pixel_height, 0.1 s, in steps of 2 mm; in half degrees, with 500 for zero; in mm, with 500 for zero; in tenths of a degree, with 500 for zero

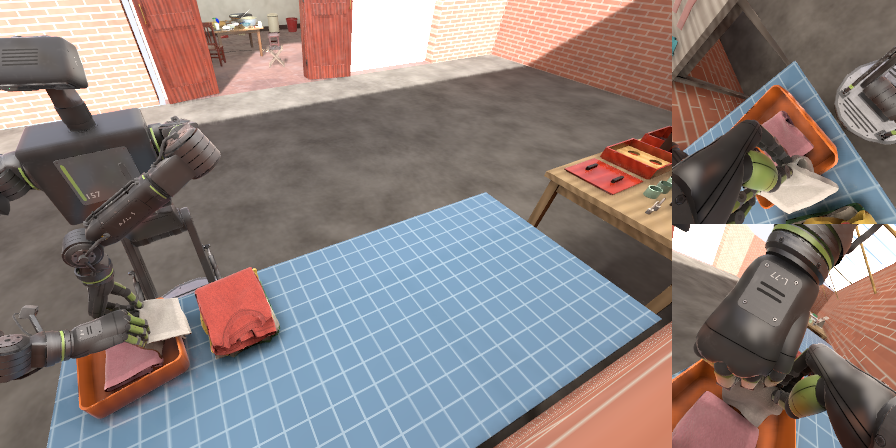R -469 689 364, 25 92 29, 77 -37 52, 1, tips 18 35 124, 23 52 126, 4 50 126, -12 47 121, -28 49 109. L -512 687 431, 47 86 20, 72 -50 49, 0, tips 12 -39 124, 18 -53 125, 5 -53 127, -12 -47 122, -27 -50 109. Base. Camera 1607, 0 68 74, 100 0 0

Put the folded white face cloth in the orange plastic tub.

R137333458500500500499t501532485i496479490m501491495r500500500l500500500 L132308459t507471485i501515493m500511494r500500500l500500500 B500500500
